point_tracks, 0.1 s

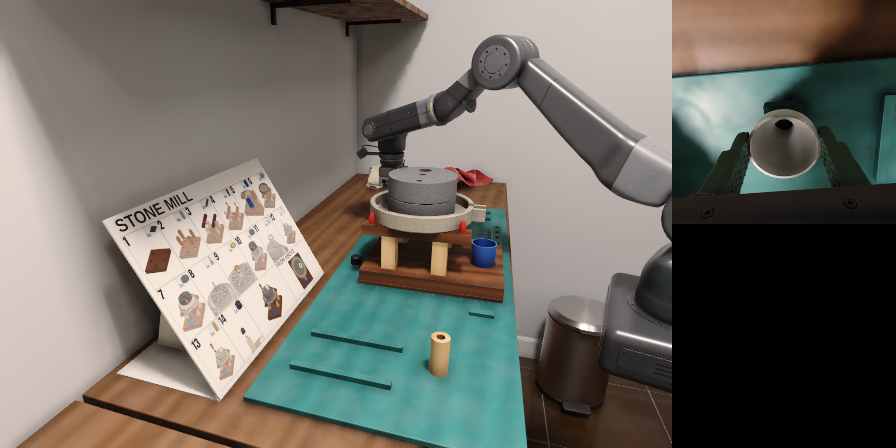R 157 -57 1244, 2 94 35, 32 -33 89, 57. Camera 1258, -2 -94 -35
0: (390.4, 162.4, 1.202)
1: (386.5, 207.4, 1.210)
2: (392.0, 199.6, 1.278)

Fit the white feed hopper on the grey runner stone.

0: (390.6, 156.0, 1.196)
1: (387.1, 200.8, 1.208)
2: (391.9, 194.2, 1.267)
